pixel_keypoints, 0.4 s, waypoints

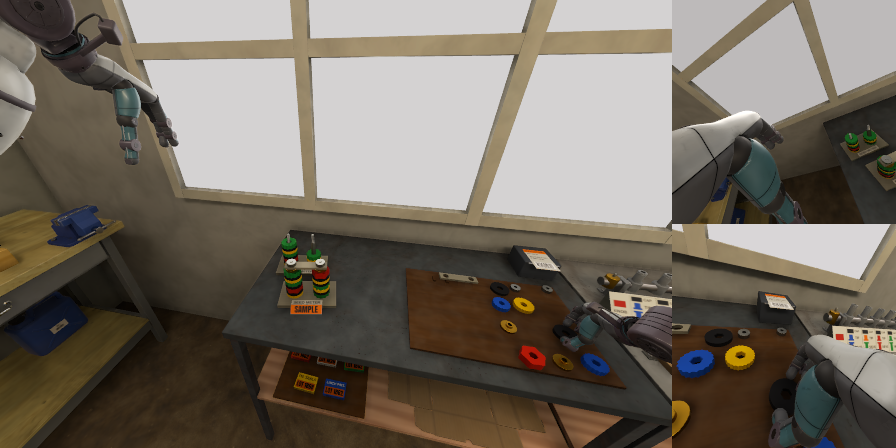R 672 320 713, -22 71 67, 67 -39 63, 34, tips 23 21 139, 23 96 140, 9 55 92. L -399 -168 529, 0 85 52, 7 52 -85, 119, tips 22 14 152, 30 -130 154, 6 -130 154. Base. Camera 660, 0 -86 -52

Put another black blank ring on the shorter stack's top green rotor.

R765632500726668504727653496t501505495i501495495m500500500 L293288501296397499333373500 B500500500
